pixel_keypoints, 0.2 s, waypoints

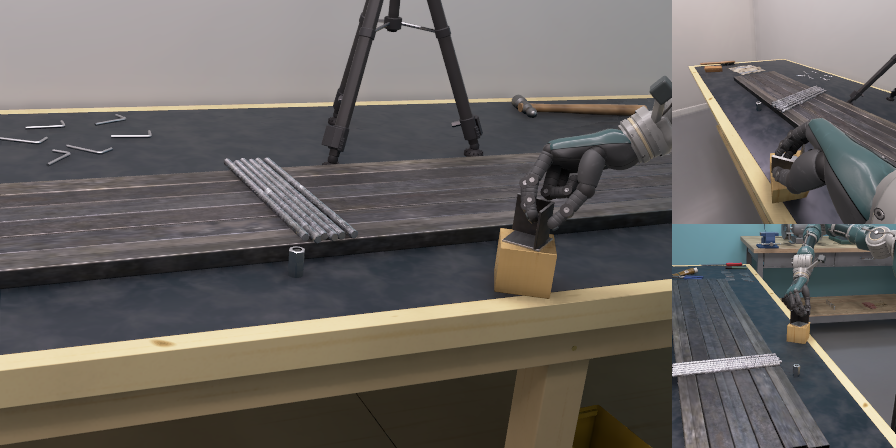R 262 -11 1170, -45 89 -7, -80 -37 47, 13, tips 15 33 125, 23 61 126, 6 62 125, -10 42 58, -21 40 53. Camera 1353, 7 -93 -36

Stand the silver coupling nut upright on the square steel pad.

R748357500721491499694475501t500498500i500500500m500500500r500498504l500499506
